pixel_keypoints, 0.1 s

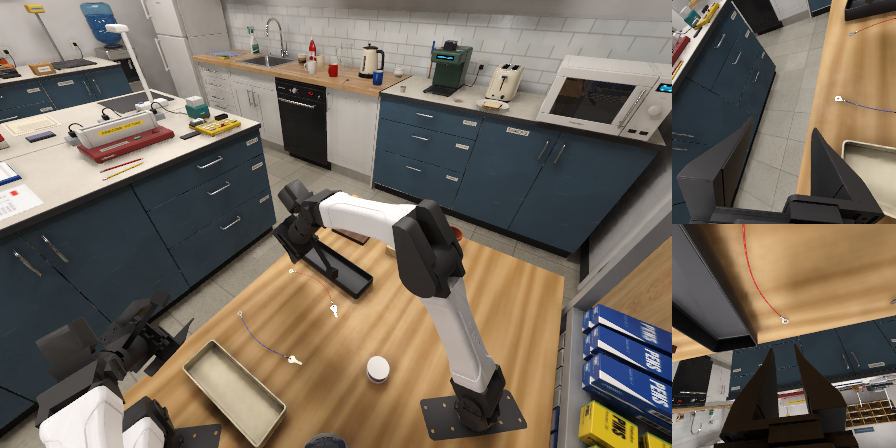R -107 97 770, -46 43 78, -59 51 -62, 27. L -350 189 596, 1 -13 99, 72 69 8, 75. Camera 654, 0 -75 -66

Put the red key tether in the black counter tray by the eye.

R475532519464546516453561517
